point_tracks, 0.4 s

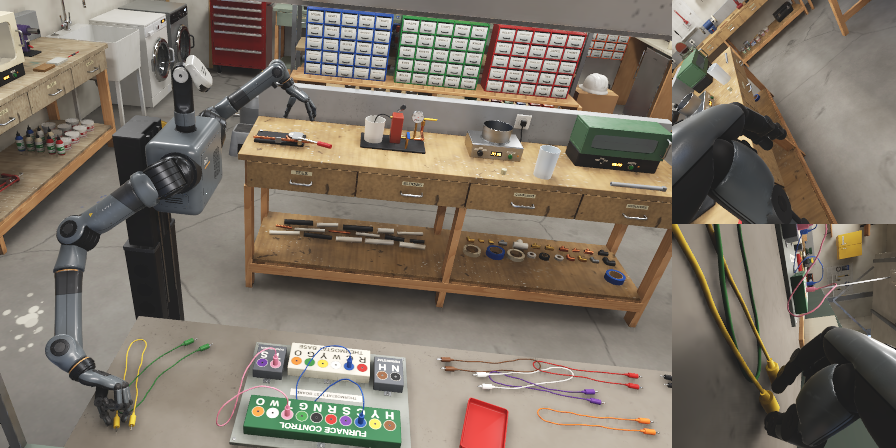R -560 494 1324, 19 97 -16, 98 -18 4, 9, tips 17 29 123, 25 64 125, 6 44 75, -13 40 67. L -162 -473 2287, -8 84 53, -99 -11 3, 96, tips 17 13 122, 29 -106 123, 6 -107 125, -18 -107 121. Base. Camera 1185, 8 -84 -53
0: (109.0, 369.3, 1.343)
1: (109.0, 418.2, 1.324)
2: (120.4, 416.0, 1.325)
3: (0.017, 0.029, 0.123)
4: (0.025, 0.064, 0.125)
5: (0.006, 0.044, 0.075)
6: (-0.013, 0.040, 0.067)
10: (299.3, 88.6, 2.224)
11: (285.1, 114.0, 2.289)
12: (311.3, 116.7, 2.286)
13: (0.017, 0.013, 0.122)
14: (0.029, -0.106, 0.123)
15: (0.006, -0.107, 0.125)
16: (-0.018, -0.107, 0.121)
base: (0.000, 0.000, 0.000)

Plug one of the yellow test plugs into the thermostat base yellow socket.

0: (109.4, 370.9, 1.346)
1: (109.3, 419.8, 1.327)
2: (120.7, 417.5, 1.328)
5: (0.006, 0.044, 0.074)
6: (-0.013, 0.040, 0.066)
